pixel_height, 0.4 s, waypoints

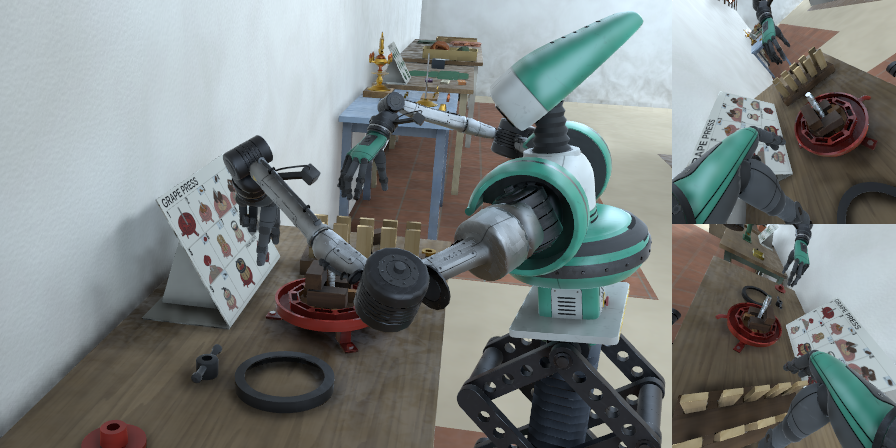R 101 488 1723, 7 100 -6, -68 0 -73, 96, tips 15 -12 123, 21 101 126, 4 106 125, -13 106 122, -28 104 103. L -109 479 1277, -1 100 1, -8 1 -100, 96, tips 15 9 124, 24 -102 125, 7 -102 125, -10 -40 66, -22 -39 59. Base. Camera 697, 1 32 95, 100 -4 0

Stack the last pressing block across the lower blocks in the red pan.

R376195157514514513500t500500500i500505498m501500500r500500500l500500501 L251271214499488499499t500500500i500500500m500500500r500500500l500500500 B500500500
